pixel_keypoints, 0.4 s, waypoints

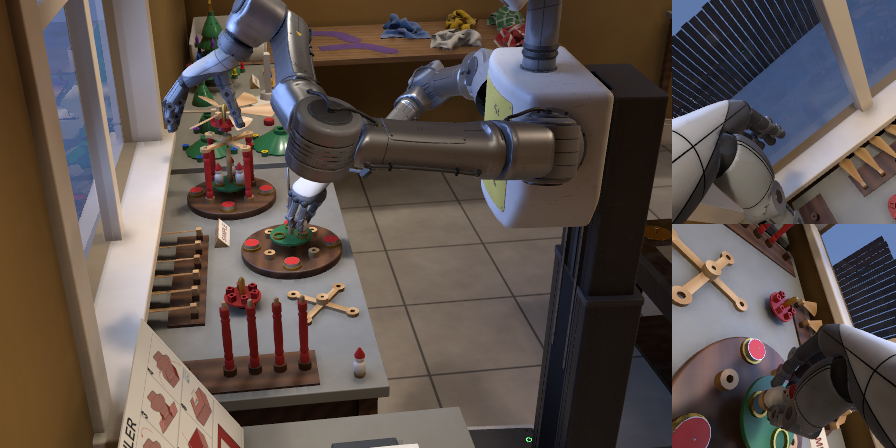R -83 -5 1976, -24 73 64, -63 38 -68, 17, tips 16 32 134, 26 66 136, 6 65 135, -11 47 61. L -242 -193 1505, 2 89 46, 100 -3 2, 104, tips 9 10 133, 25 -112 135, 6 -113 135, -11 -113 131. Base. Camera 1015, -2 -89 -47

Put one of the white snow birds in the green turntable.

R476440503469493501463498506t500512497i499492498m501496498r500500500 L365252500404344500339347500 B500500500
